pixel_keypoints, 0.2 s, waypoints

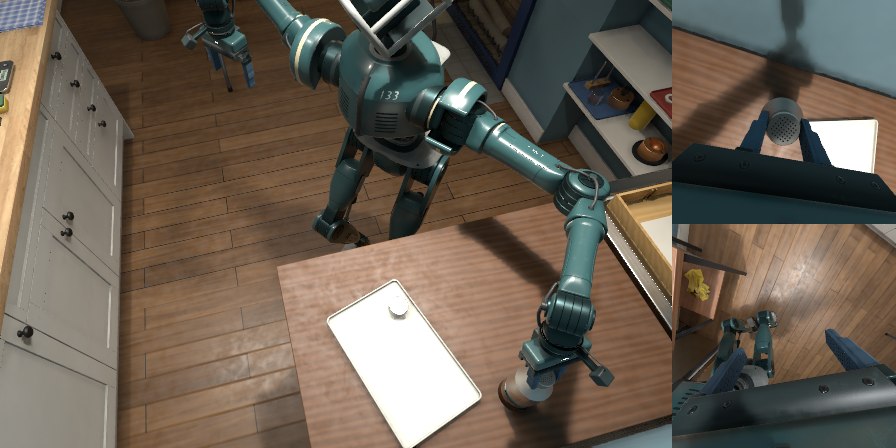R -265 -389 1111, 3 53 85, -80 -50 33, 110. L 410 303 847, 12 74 66, -95 27 -13, 41. Base. Camera 1918, -3 -53 -85

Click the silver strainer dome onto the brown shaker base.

R386212500 L718677503694734504716722502 B500500500
